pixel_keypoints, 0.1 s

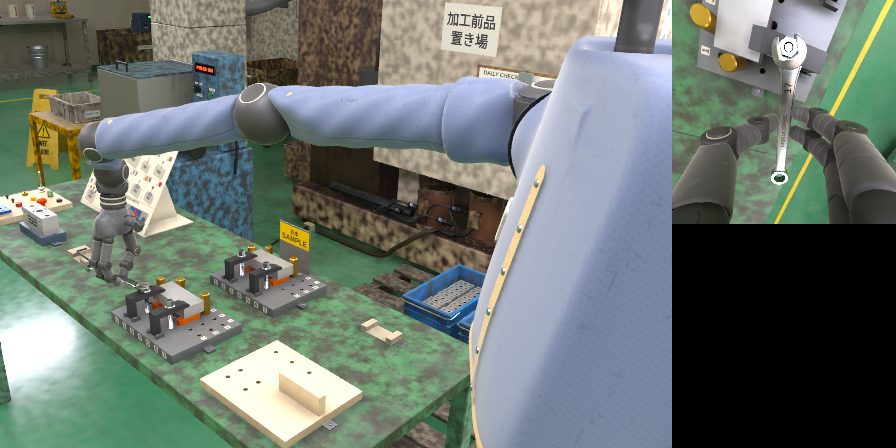R -539 124 1590, -5 94 34, -47 27 -84, 12, tips 0 -17 176, 15 18 178, -15 17 178. Base. Camera 825, 4 -92 -38

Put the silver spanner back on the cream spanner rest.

R275504500282571497275574502t500513495i500487495m500486494 B500500500
